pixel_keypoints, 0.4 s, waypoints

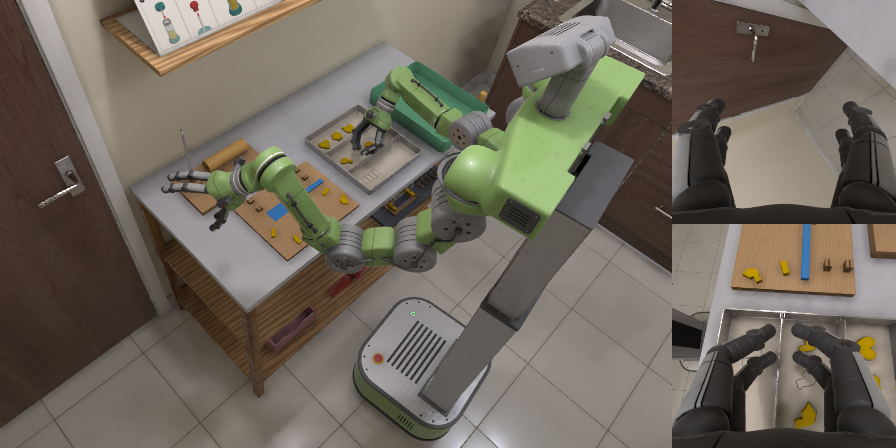R 87 -253 1735, -46 82 34, -77 -56 32, 17, tips 18 -16 146, 18 16 147, -18 18 147, -18 -17 147. L -332 -49 1203, -81 25 54, 57 58 58, 126, tips 18 74 147, 18 -74 147, -18 -74 147, -18 74 147. Base. Camera 2190, 8 -58 -81

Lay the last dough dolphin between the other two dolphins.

R527359476525414475511410471t500500500i500500500m500499500r500500500 L393445500 B500500500
